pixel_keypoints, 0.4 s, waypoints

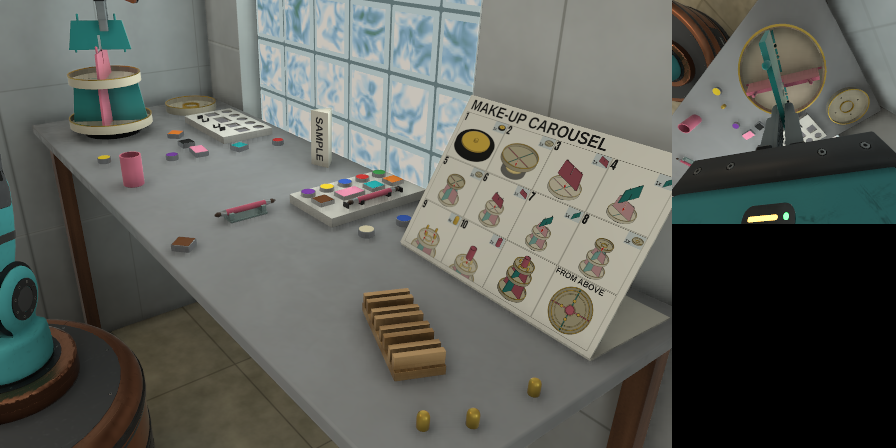R -594 -508 1613, -1 90 43, -13 -43 89, 5. Base. Camera 516, 0 -90 -43

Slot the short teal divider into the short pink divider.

R264148507270220509271219505 B500500500
